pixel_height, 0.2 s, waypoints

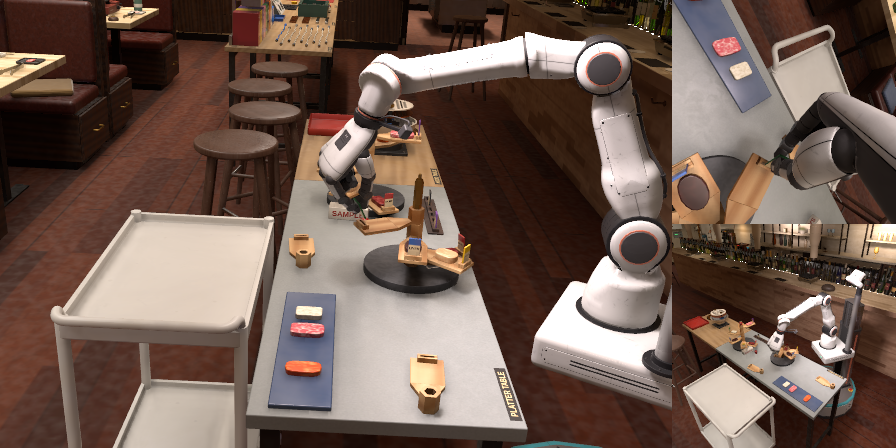R 79 590 1525, 30 88 36, -89 40 -23, 0, tips 22 58 176, 25 77 178, 9 64 89, -14 60 80, -31 59 72. Base. Camera 789, 2 39 92, 100 -5 0

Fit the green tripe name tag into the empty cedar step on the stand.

R359204195501500503501t504519493i502481492m500500500r500500500l501499500 B501500500
